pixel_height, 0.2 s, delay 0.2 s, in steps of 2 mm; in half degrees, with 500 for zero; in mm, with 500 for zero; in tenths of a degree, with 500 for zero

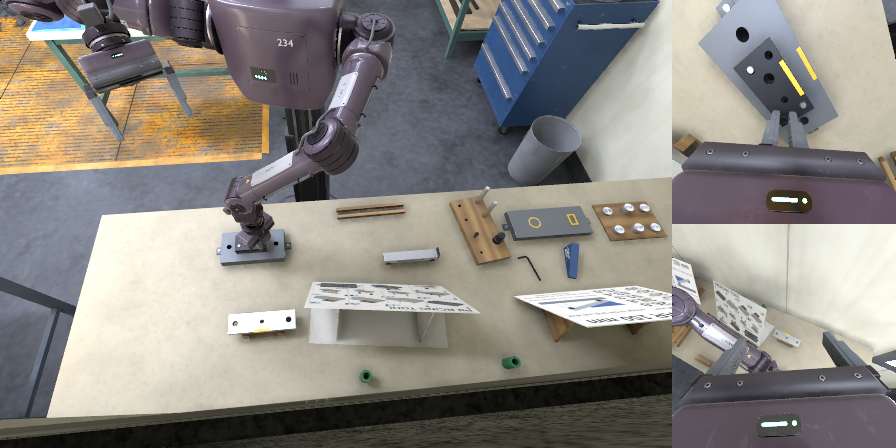R -314 445 442, 39 65 -65, -82 -6 -56, 110. L -224 1001 466, 1 100 0, 57 -1 82, 12. Base. Camera 1922, 1 88 48, 100 -2 0

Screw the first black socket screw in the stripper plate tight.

R152121738500500500500 L261243461501544500515 B500500500
